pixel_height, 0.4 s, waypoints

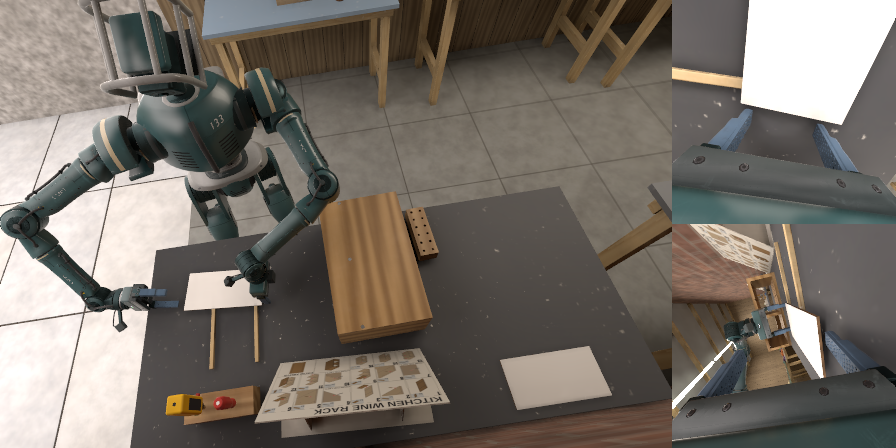R -617 1031 319, 99 17 4, -17 99 -1, 110. L -316 1084 366, 0 100 0, -5 0 100, 85. Base. Camera 1105, -7 87 48, 100 8 0

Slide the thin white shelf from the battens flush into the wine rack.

R168297073 L267287017500500500500 B500500500
